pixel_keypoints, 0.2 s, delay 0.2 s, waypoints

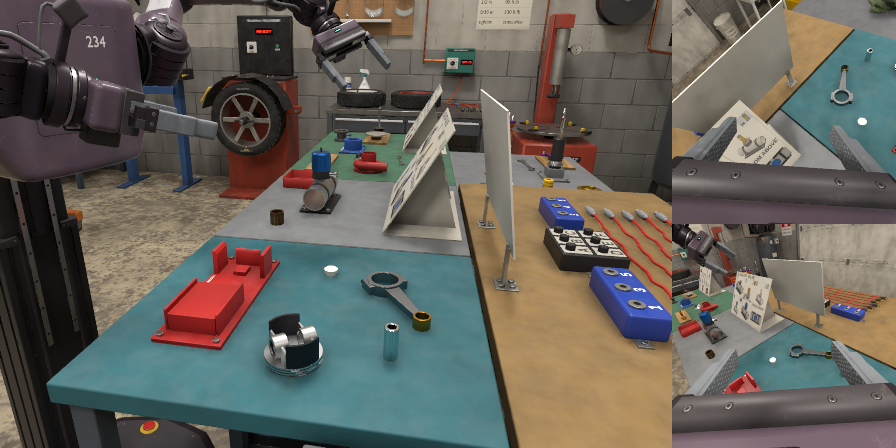R -191 -130 596, 73 5 69, 64 32 -70, 110. L 61 -328 1027, 57 79 -21, -80 49 -33, 110. Base. Camera 438, 1 -94 -35

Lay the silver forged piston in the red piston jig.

R239312495324333496366358495 L492214497500290497547254497 B499499500
